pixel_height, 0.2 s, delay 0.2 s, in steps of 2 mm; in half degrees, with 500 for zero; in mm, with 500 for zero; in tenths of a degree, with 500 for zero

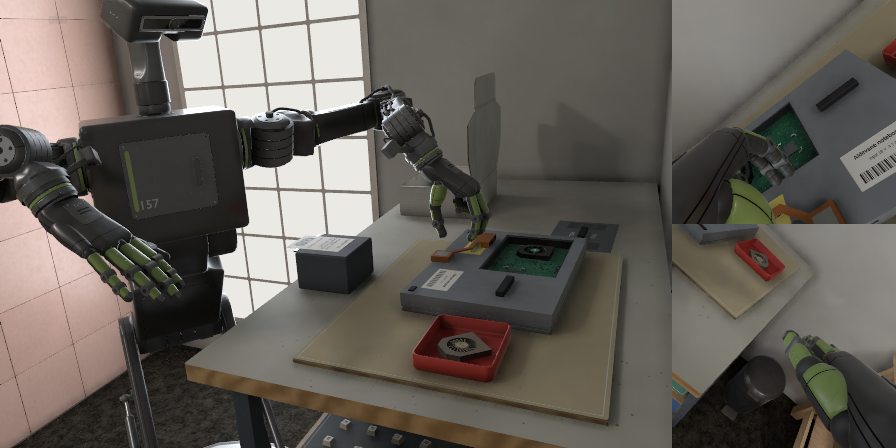R -322 286 706, -4 100 1, 94 4 -35, 29, tips 55 104 74, 27 143 97, 5 153 102, -17 145 98, -40 121 88. L 198 336 1010, 0 100 -2, -87 1 50, 41, tips 15 -20 124, 24 -76 125, 6 -75 125, -10 -40 66, -21 -39 60. Base. Camera 1290, -2 29 96, 100 8 0

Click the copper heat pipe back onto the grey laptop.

R114294502t500500500i500500500m500500500r500500500l499502497 L442233477501501500504t500503500i500499500m500499500r500500501l500500501 B500500500
